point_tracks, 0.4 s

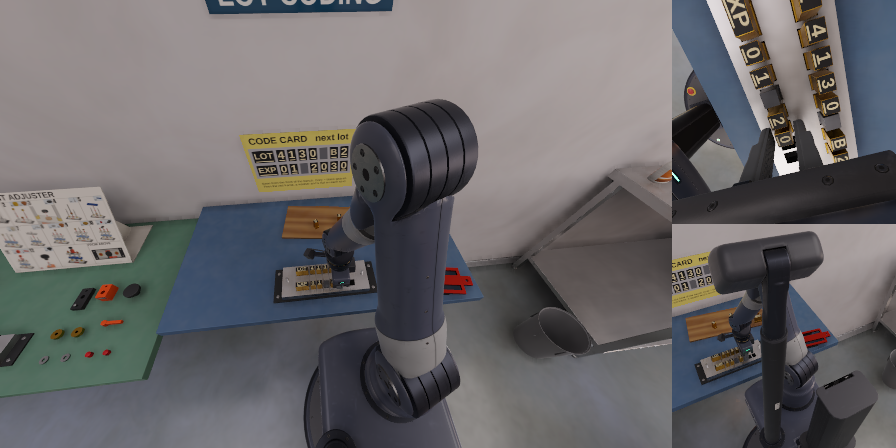R 10 180 712, 1 63 77, -10 -77 63, 24. Base. Head -6 50. Camera 713, 0 -64 -77
0: (338.3, 260.6, 0.619)
1: (338.9, 286.3, 0.698)
2: (337.4, 273.4, 0.726)
base: (0.000, 0.000, 0.000)
head: (-0.109, 0.879)

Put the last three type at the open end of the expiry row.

0: (341.2, 249.0, 0.607)
1: (339.6, 277.3, 0.684)
2: (341.3, 262.8, 0.716)
